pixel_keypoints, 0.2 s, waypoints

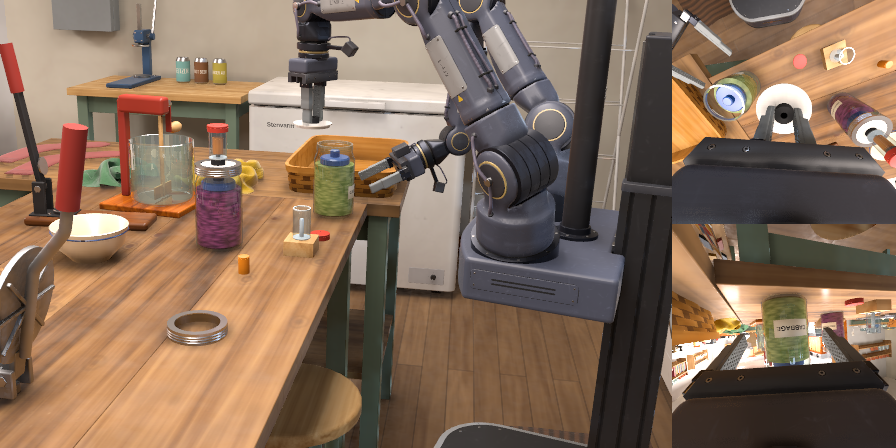R 78 -100 1868, -90 43 -3, 18 30 -94, 110. L -49 -227 1692, -2 96 29, -59 22 -78, 26. Base. Camera 530, 3 -96 -29

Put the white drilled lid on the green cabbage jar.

R578401500527424500538445500 L495249549488332551499329546 B500499500
